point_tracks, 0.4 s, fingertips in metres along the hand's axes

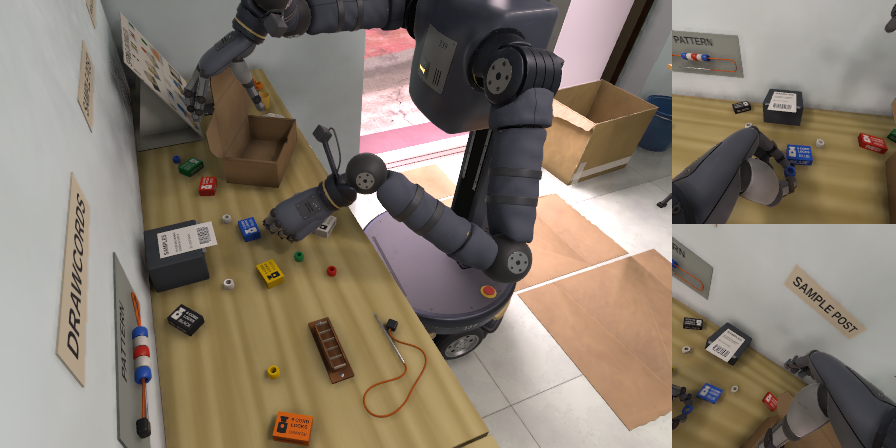R -199 -212 810, -1 73 68, -95 20 -23, 96, tips 15 -12 123, 21 106 124, 4 106 125, -13 107 122, -28 104 102. L -120 -5 875, -46 25 85, 72 -45 53, 5, tips 16 -33 124, 16 -61 126, 6 -44 66, -10 -41 58, -21 -40 53. Base. Camera 628, 1 -73 -68
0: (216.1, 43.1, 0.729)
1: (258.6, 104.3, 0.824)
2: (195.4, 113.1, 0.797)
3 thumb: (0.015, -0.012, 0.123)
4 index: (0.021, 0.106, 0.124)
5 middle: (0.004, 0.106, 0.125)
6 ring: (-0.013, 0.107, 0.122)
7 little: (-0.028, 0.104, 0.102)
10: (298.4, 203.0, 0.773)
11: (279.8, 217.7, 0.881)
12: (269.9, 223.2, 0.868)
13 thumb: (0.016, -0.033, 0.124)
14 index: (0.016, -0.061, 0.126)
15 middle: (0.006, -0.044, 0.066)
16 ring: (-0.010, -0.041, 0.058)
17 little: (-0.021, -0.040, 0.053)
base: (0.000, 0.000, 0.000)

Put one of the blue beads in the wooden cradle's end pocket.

0: (216.2, 43.0, 0.729)
1: (258.7, 104.3, 0.824)
2: (195.5, 113.1, 0.797)
10: (297.3, 200.9, 0.731)
11: (287.0, 231.6, 0.835)
12: (278.2, 235.8, 0.825)
13 thumb: (0.016, -0.039, 0.123)
14 index: (0.017, -0.055, 0.125)
16 ring: (-0.010, -0.042, 0.059)
17 little: (-0.021, -0.040, 0.054)
